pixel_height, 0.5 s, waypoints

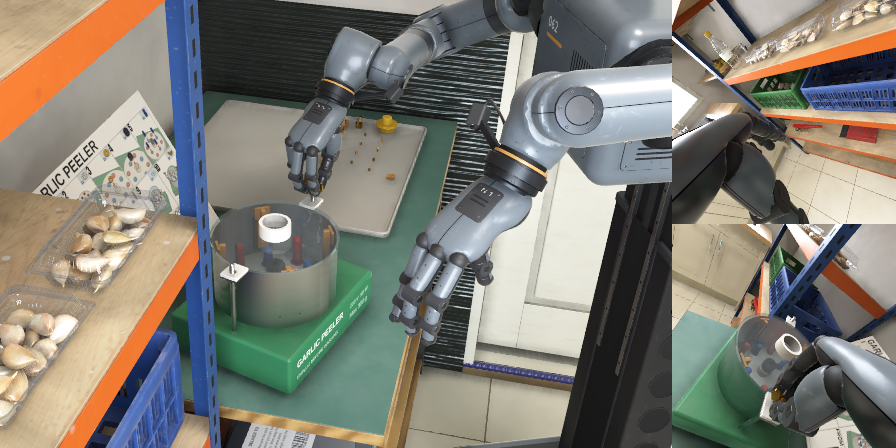R -10 740 1267, -3 100 -4, -60 -5 -80, 6, tips 17 33 123, 24 55 124, 6 57 125, -14 43 57. L 136 573 757, 0 100 1, 77 -1 64, 96, tips 17 13 122, 29 -106 123, 6 -107 125, -18 -107 121. Base. Camera 958, 2 54 84, 100 -3 0

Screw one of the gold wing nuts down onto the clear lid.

R313185215500500500494t501517495i500493497m500489495r500500500 L446295384500500500500 B500500500
